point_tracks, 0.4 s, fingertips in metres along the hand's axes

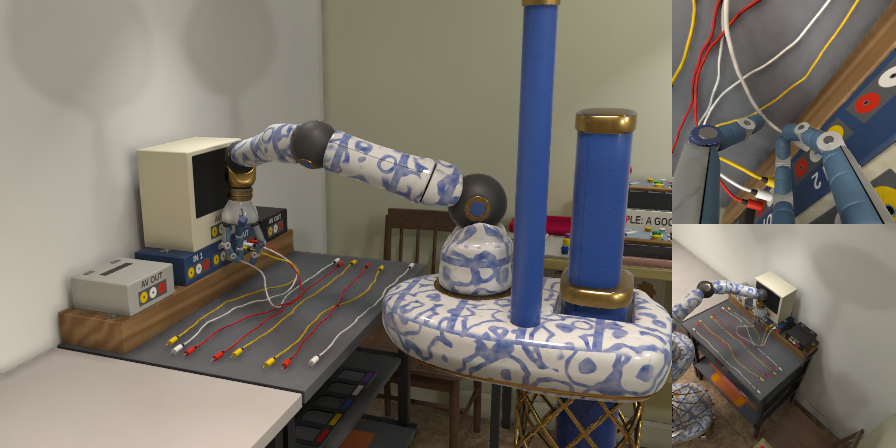R -238 82 1754, -4 96 27, -95 -13 30, 18, tips 0 -34 147, 8 2 145, -8 3 145. Base. Camera 608, -2 -97 -25
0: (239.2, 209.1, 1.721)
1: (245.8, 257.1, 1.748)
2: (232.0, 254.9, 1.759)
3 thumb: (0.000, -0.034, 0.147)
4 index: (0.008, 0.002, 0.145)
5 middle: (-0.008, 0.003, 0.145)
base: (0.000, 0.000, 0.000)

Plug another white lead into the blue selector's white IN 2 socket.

0: (238.7, 209.0, 1.722)
1: (242.2, 256.5, 1.751)
2: (234.1, 255.2, 1.758)
3 thumb: (0.000, -0.034, 0.146)
4 index: (0.001, 0.002, 0.142)
5 middle: (-0.001, 0.002, 0.142)
